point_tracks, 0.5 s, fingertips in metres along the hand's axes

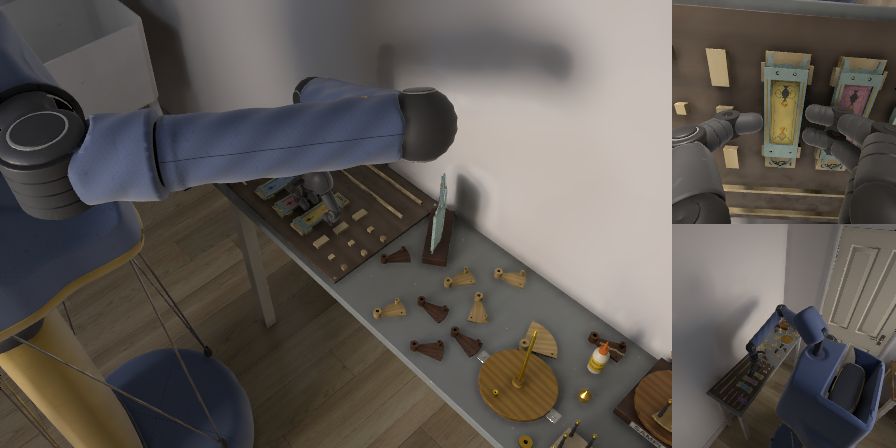R -46 -32 1641, 6 66 75, -66 -54 53, 47, tips 0 -36 159, 15 33 160, -15 34 160. Base. Camera 2033, -5 -66 -75
0: (313.2, 177.6, 1.552)
1: (325.7, 217.6, 1.624)
2: (309.1, 204.0, 1.659)
3 thumb: (0.000, -0.036, 0.159)
4 index: (0.015, 0.033, 0.160)
5 middle: (-0.015, 0.034, 0.160)
base: (0.000, 0.000, 0.000)

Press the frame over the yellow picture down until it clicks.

0: (312.9, 176.0, 1.548)
1: (323.1, 214.3, 1.625)
2: (311.1, 204.5, 1.650)
3 thumb: (0.000, -0.029, 0.158)
4 index: (0.015, 0.029, 0.160)
5 middle: (-0.015, 0.028, 0.159)
